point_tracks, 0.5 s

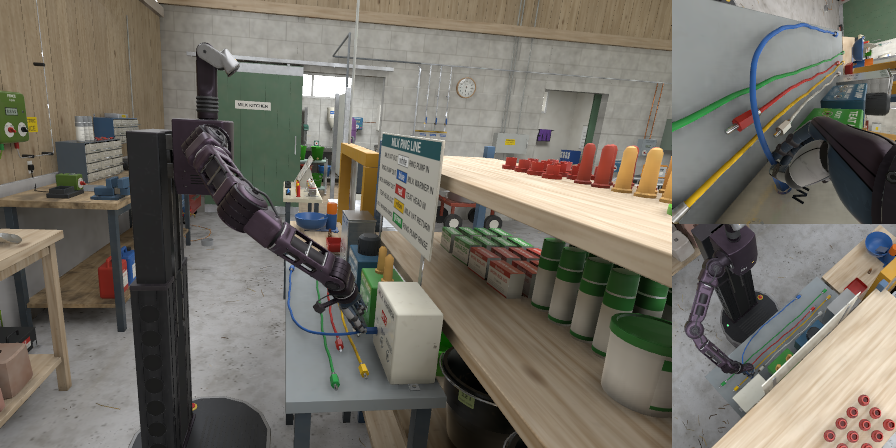R 65 273 1055, 53 84 10, -18 0 98, 4, tips 15 31 104, 22 48 107, 6 48 105, -8 34 52, -18 34 47. Base. Camera 1431, 6 -97 -24
0: (335.5, 289.1, 1.043)
1: (361.0, 327.9, 1.043)
2: (358.8, 325.6, 1.067)
3: (0.015, 0.031, 0.104)
4: (0.022, 0.048, 0.107)
5: (0.006, 0.048, 0.105)
6: (-0.008, 0.034, 0.052)
7: (-0.018, 0.034, 0.047)
base: (0.000, 0.000, 0.000)

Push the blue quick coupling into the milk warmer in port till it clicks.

0: (335.1, 289.1, 1.044)
1: (360.7, 327.5, 1.045)
2: (358.8, 325.7, 1.064)
3: (0.014, 0.032, 0.103)
4: (0.020, 0.045, 0.105)
5: (0.006, 0.049, 0.104)
6: (-0.009, 0.034, 0.053)
7: (-0.017, 0.033, 0.048)
